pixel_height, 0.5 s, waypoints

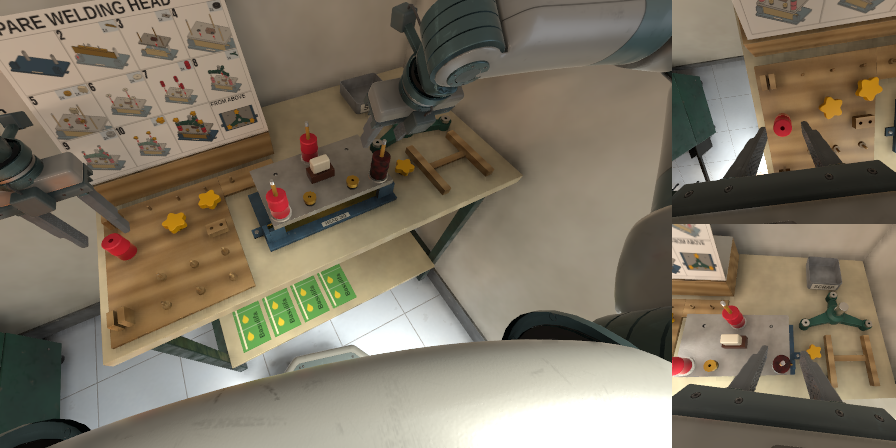R 92 371 431, -14 88 46, 95 0 31, 59. L -450 465 269, 0 100 0, 90 0 44, 63. Base. Camera 548, 0 85 53, 100 0 0

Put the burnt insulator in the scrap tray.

R377163102500500500500 L101231083500500500500 B500500500
